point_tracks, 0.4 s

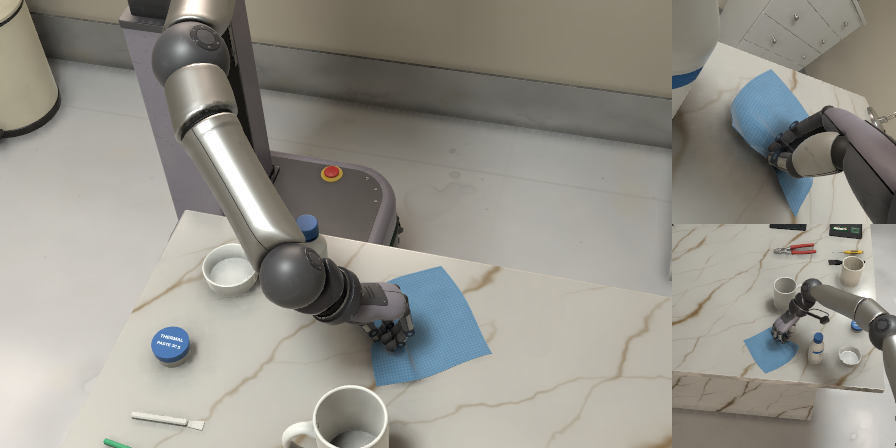R 54 133 1187, 8 66 75, 94 -30 16, 0, tips 13 36 104, 18 45 105, 3 42 103, -10 44 101. Camera 995, -7 -66 -75
0: (374.8, 271.1, 1.097)
1: (371.6, 334.6, 1.185)
2: (386.9, 329.4, 1.188)
3: (0.013, 0.036, 0.104)
4: (0.018, 0.045, 0.105)
5: (0.003, 0.042, 0.103)
6: (-0.010, 0.044, 0.101)

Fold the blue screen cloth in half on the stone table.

0: (375.9, 274.3, 1.102)
1: (372.5, 337.0, 1.191)
2: (387.7, 331.8, 1.194)
3: (0.013, 0.032, 0.102)
4: (0.018, 0.044, 0.104)
5: (0.003, 0.042, 0.102)
6: (-0.011, 0.044, 0.101)
